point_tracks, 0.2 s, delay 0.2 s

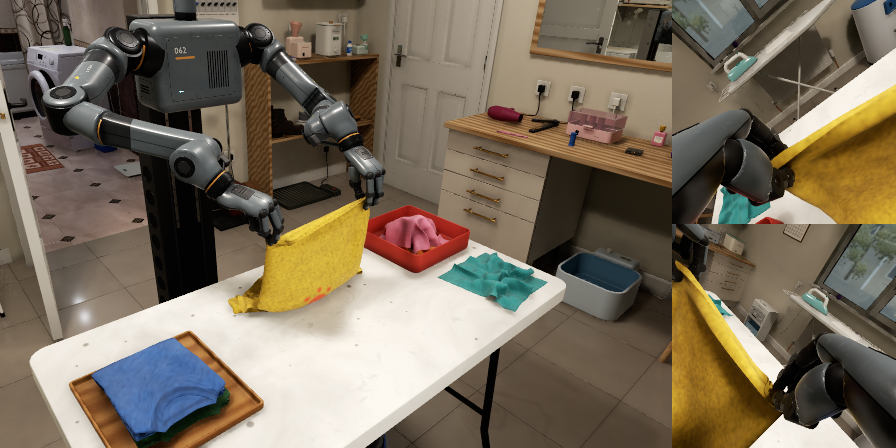R -142 27 1080, 23 84 48, 92 -2 -40, 0, tips 18 44 121, 24 58 124, 6 53 123, -14 43 56. L 71 -54 1262, 2 93 37, -69 -25 68, 0, tips 18 -44 121, 25 -59 125, 6 -54 123, -14 -43 56. Base. Camera 735, 4 -90 -43
0: (251.1, 186.2, 1.022)
1: (264.5, 235.8, 1.084)
2: (272.6, 235.7, 1.076)
3: (0.018, 0.044, 0.121)
4: (0.024, 0.058, 0.124)
5: (0.006, 0.053, 0.123)
6: (-0.014, 0.043, 0.056)
10: (363.2, 154.1, 1.217)
11: (360.5, 200.4, 1.269)
12: (366.3, 202.2, 1.255)
13: (0.018, -0.044, 0.121)
14: (0.025, -0.059, 0.125)
15: (0.006, -0.054, 0.123)
16: (-0.014, -0.043, 0.056)
base: (0.000, 0.000, 0.000)

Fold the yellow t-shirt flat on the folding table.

0: (245.4, 183.3, 1.034)
1: (259.0, 232.4, 1.097)
2: (267.0, 232.3, 1.089)
3: (0.019, 0.055, 0.116)
4: (0.023, 0.048, 0.120)
5: (0.006, 0.047, 0.120)
6: (-0.013, 0.043, 0.056)
10: (357.4, 151.8, 1.230)
11: (354.9, 197.7, 1.281)
12: (360.6, 199.5, 1.268)
13: (0.019, -0.056, 0.116)
14: (0.024, -0.048, 0.121)
15: (0.006, -0.049, 0.120)
16: (-0.013, -0.043, 0.056)
base: (0.018, 0.000, 0.000)
